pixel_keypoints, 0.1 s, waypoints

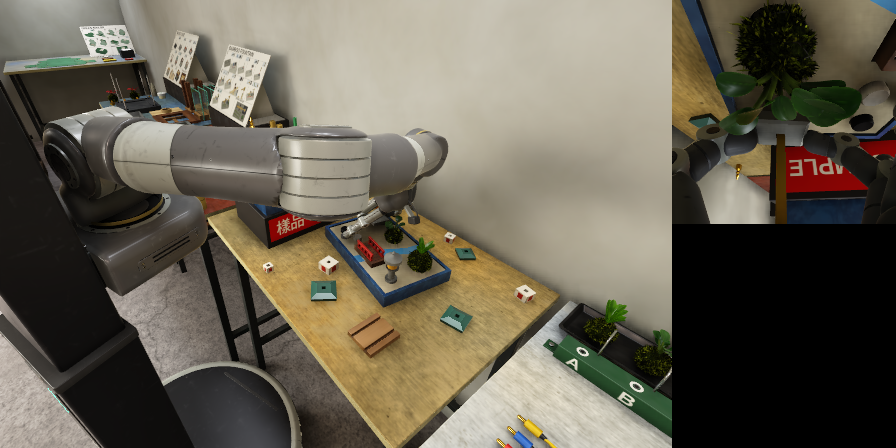R 113 -20 958, -26 47 84, -89 22 -39, 41, tips 0 -37 158, 30 110 168, 0 28 160, -30 110 168. Base. Camera 581, 0 -83 -56

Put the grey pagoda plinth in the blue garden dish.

R556459508546491505531495508t500502499i500501499m500498499r500503498 B500500499
